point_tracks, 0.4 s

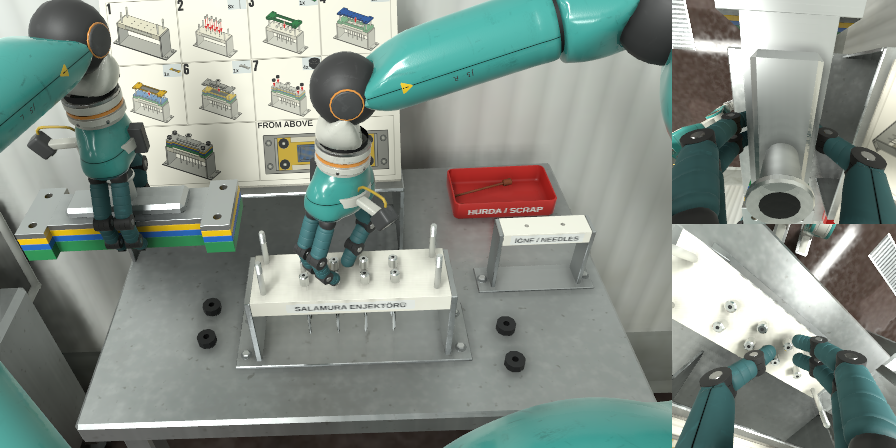R 2 48 751, -3 77 63, -73 41 -54, 17, tips 0 -18 145, 12 17 147, -12 17 146. L -243 -5 741, 5 75 66, -1 -67 75, 51, tips 0 33 145, 12 -35 147, -12 -35 146. Base. Camera 692, -5 -75 -66
0: (340.4, 182.4, 0.675)
1: (347.8, 255.2, 0.761)
2: (325.5, 268.7, 0.741)
3: (0.000, -0.018, 0.145)
4: (0.012, 0.017, 0.147)
5: (-0.012, 0.017, 0.146)
10: (105.6, 135.9, 0.661)
11: (142.0, 200.2, 0.768)
12: (128.3, 238.8, 0.715)
13: (0.000, 0.033, 0.145)
14: (0.012, -0.035, 0.147)
15: (-0.012, -0.035, 0.146)
base: (0.000, 0.000, 0.000)

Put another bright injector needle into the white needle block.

0: (363.1, 137.4, 0.666)
1: (372.7, 220.3, 0.746)
2: (345.6, 228.8, 0.732)
3: (0.000, -0.017, 0.146)
4: (0.012, 0.016, 0.147)
10: (104.8, 131.9, 0.657)
11: (140.1, 200.9, 0.757)
12: (129.2, 231.4, 0.716)
13: (0.000, -0.009, 0.125)
14: (0.012, 0.001, 0.134)
15: (-0.012, 0.000, 0.134)
